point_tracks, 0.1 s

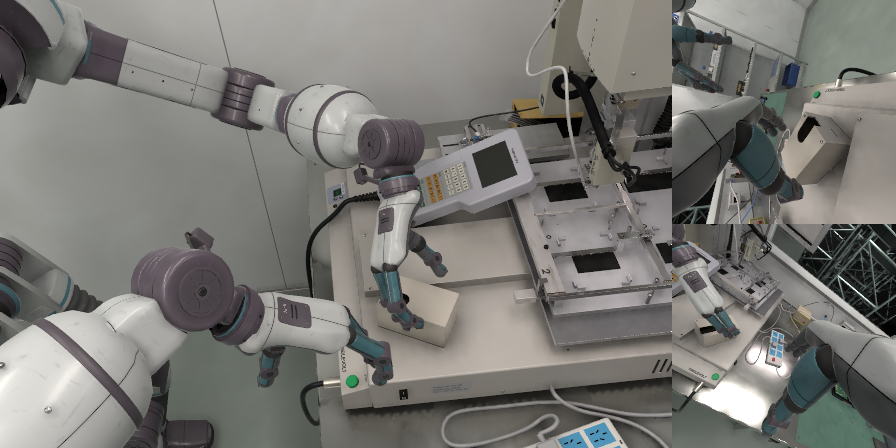R -19 185 848, 11 68 73, 99 -12 -3, 119, tips 21 -14 152, 30 130 154, 6 130 155. L 146 113 1100, 57 74 35, 47 -64 60, 99, tips 22 1 153, 34 -118 155, 9 -119 154. Camera 1835, -10 -67 -73
0: (307.4, 314.2, 0.761)
1: (266.1, 375.3, 0.851)
2: (374.8, 362.9, 0.846)
3: (0.021, -0.014, 0.152)
4: (0.030, 0.130, 0.154)
5: (0.006, 0.130, 0.155)
10: (383.9, 238.2, 1.059)
11: (437.4, 267.1, 1.136)
12: (409.0, 318.3, 1.064)
13: (0.022, 0.001, 0.153)
14: (0.034, -0.118, 0.155)
15: (0.009, -0.119, 0.154)

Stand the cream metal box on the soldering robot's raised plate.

0: (307.6, 314.0, 0.761)
1: (266.3, 375.2, 0.851)
2: (374.9, 362.8, 0.846)
10: (384.8, 246.2, 1.071)
11: (437.0, 275.2, 1.147)
12: (411.5, 322.9, 1.080)
13: (0.022, -0.003, 0.153)
14: (0.034, -0.115, 0.155)
15: (0.009, -0.114, 0.154)
